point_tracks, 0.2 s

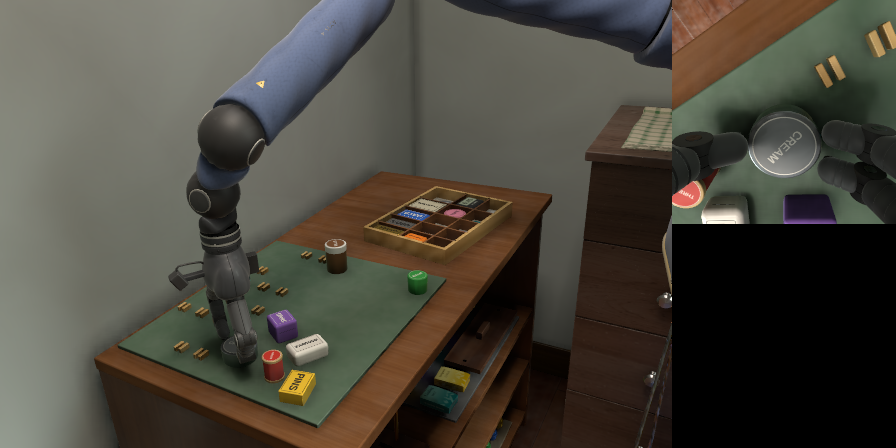R -157 194 980, 7 91 40, -38 -35 86, 54, tips 0 -39 163, 15 37 164, -15 38 164. Camera 597, -7 -91 -40
0: (227.7, 278.0, 0.932)
1: (244.0, 354.8, 0.949)
2: (232.8, 331.3, 1.012)
3: (0.000, -0.039, 0.163)
4: (0.015, 0.037, 0.164)
5: (-0.015, 0.038, 0.164)

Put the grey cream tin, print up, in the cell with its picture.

0: (227.6, 277.9, 0.932)
1: (243.4, 353.7, 0.951)
2: (233.1, 332.0, 1.009)
3: (0.000, -0.034, 0.159)
4: (0.015, 0.032, 0.160)
5: (-0.015, 0.032, 0.160)
